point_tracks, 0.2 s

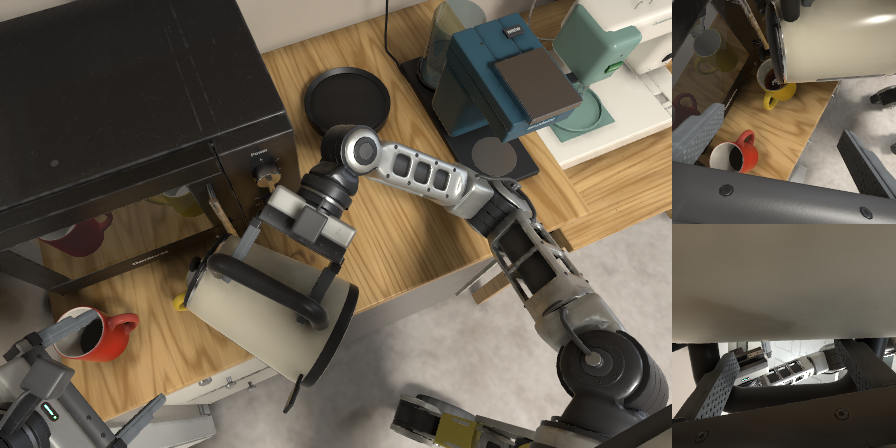R -83 85 542, -49 86 -12, 86 50 11, 92. L -239 153 488, 22 -20 96, 62 78 2, 110. Camera 790, 1 -37 -93
0: (315.5, 208.0, 0.557)
1: (226.4, 269.9, 0.536)
2: (306.4, 314.3, 0.548)
10: (19.2, 433.7, 0.373)
11: (154.5, 408.1, 0.489)
12: (79.8, 316.1, 0.486)

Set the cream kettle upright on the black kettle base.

0: (323.1, 212.6, 0.559)
1: (227.3, 270.0, 0.535)
2: (319.1, 321.6, 0.554)
10: (19.4, 434.7, 0.372)
11: (154.8, 408.7, 0.488)
12: (80.0, 316.6, 0.485)
